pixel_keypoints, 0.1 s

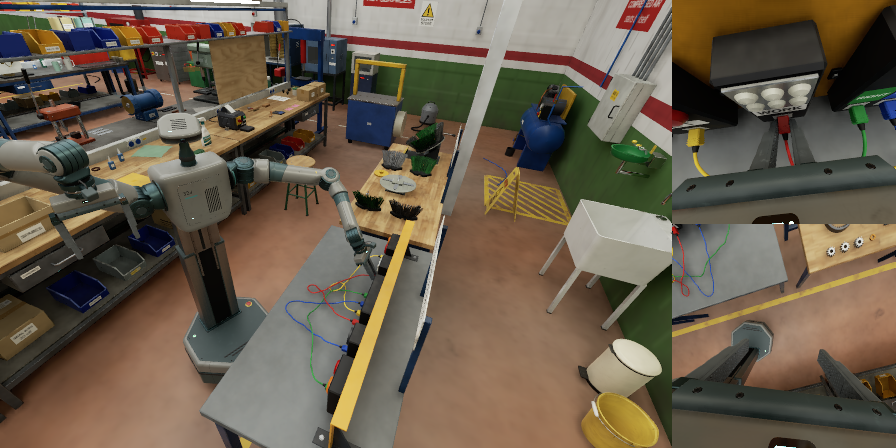R -643 54 850, -5 80 59, -73 38 -57, 128. L 197 270 1573, 42 82 38, -37 54 -76, 21. Base. Camera 1210, 5 -80 -59

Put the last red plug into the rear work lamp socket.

R255474500 L528549500535580496538569504 B500500500
